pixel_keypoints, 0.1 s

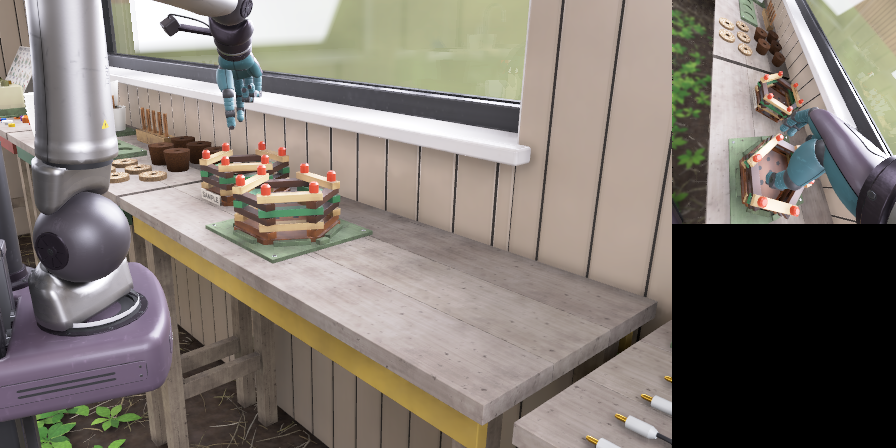R -193 -200 1176, 1 95 32, -6 -32 95, 70, tips 15 4 124, 24 89 126, 6 89 125, -10 40 66, -22 39 60. Base. Camera 422, -1 -95 -32

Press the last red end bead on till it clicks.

done
